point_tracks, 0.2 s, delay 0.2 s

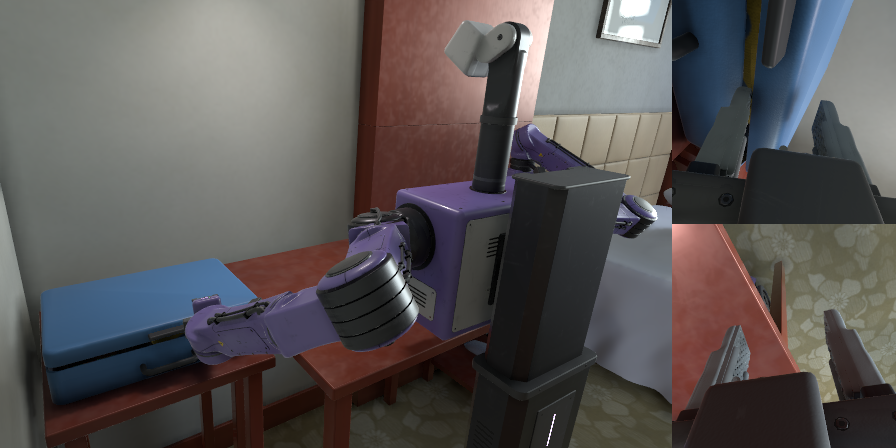R 545 -48 1320, -4 95 32, 93 -8 35, 60. L -269 189 894, -35 5 93, -17 -99 -1, 50. Base. Camera 587, 4 -95 -32
0: (520.0, 168.8, 1.281)
1: (502.7, 208.4, 1.306)
2: (523.3, 206.5, 1.334)
10: (209.8, 323.9, 0.782)
11: (202.2, 297.6, 0.894)
12: (208.1, 330.8, 0.895)
base: (0.000, 0.000, 0.000)

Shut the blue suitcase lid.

0: (520.2, 168.7, 1.281)
1: (502.9, 208.2, 1.305)
2: (523.4, 206.4, 1.334)
10: (207.0, 321.2, 0.771)
11: (201.7, 296.9, 0.885)
12: (208.2, 330.4, 0.883)
base: (0.000, 0.000, 0.001)
